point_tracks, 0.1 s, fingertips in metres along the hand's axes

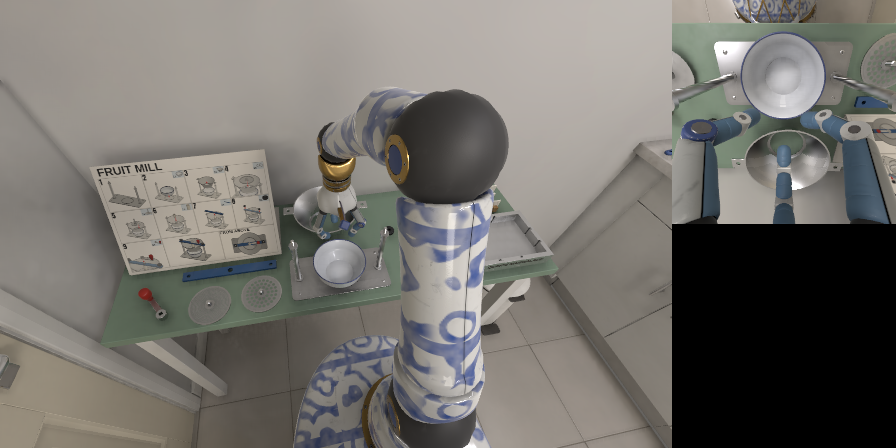R 1 10 745, 0 65 76, -94 -26 22, 50, tips 0 -39 146, 26 15 145, -26 15 145. Base. Head -11 50. Camera 1548, 0 -64 -77
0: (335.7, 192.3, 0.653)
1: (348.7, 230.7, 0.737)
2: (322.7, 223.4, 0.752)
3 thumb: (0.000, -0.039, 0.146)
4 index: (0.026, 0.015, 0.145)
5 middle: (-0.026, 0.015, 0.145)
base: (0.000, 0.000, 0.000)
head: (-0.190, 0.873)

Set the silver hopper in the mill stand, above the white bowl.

0: (333.4, 184.4, 0.664)
1: (345.6, 222.9, 0.748)
2: (321.6, 216.3, 0.763)
3 thumb: (0.000, -0.034, 0.146)
4 index: (0.027, 0.016, 0.146)
5 middle: (-0.027, 0.015, 0.146)
